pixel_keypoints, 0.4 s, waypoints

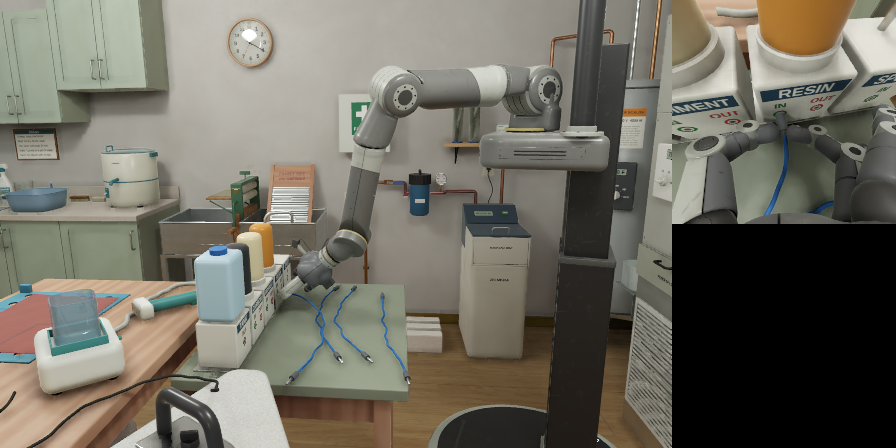R -149 202 1445, -69 59 41, 35 -22 91, 8, tips 0 -18 158, 30 116 164, 0 13 158, -30 114 166. Camera 1276, -2 -98 -21

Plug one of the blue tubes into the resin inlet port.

R471568502442604504445600499t500504499i500500500m500494500r500506495
